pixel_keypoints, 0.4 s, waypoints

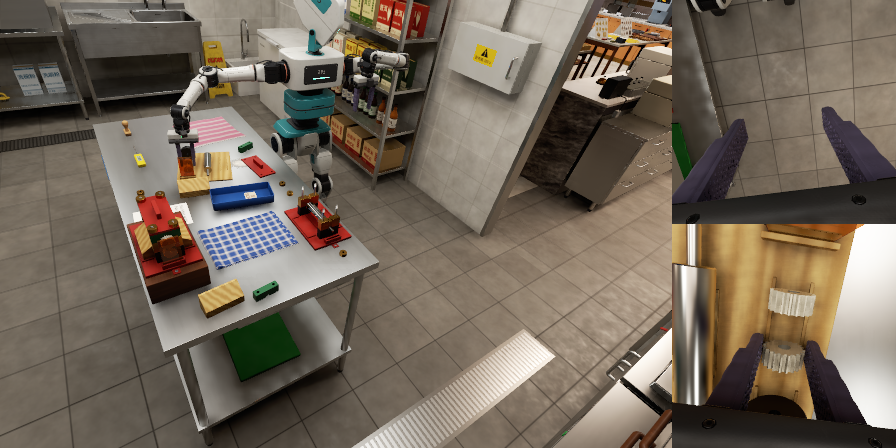R -720 -297 1787, -11 77 63, -96 10 -28, 45. L 136 -613 1932, -10 77 63, 83 -28 47, 80. Base. Camera 1005, 10 -77 -63

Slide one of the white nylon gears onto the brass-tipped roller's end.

R348370495357404494347405496 B500500500
